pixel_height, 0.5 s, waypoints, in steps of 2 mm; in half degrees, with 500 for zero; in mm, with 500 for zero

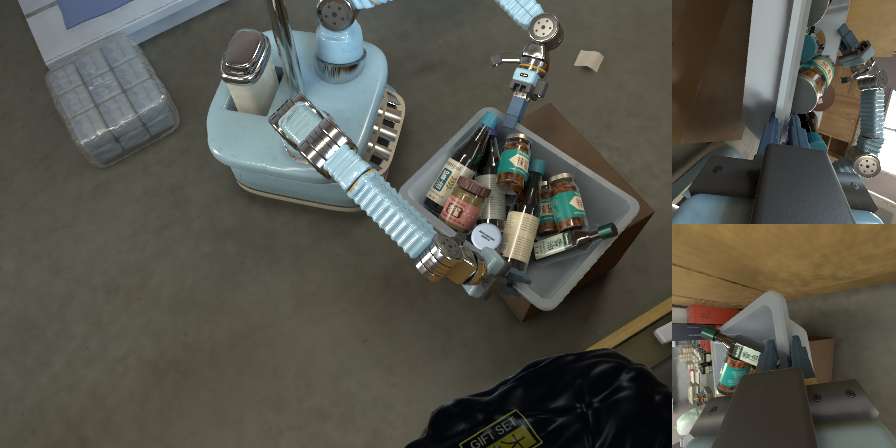R 244 1246 477, 77 64 -2, -55 64 -55, 23. L 279 1237 877, -38 50 -78, -37 -86 -36, 16. Camera 1738, -10 89 45, 99 11 0

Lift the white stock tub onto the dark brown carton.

R573225252500487499477 L540081252497486499484
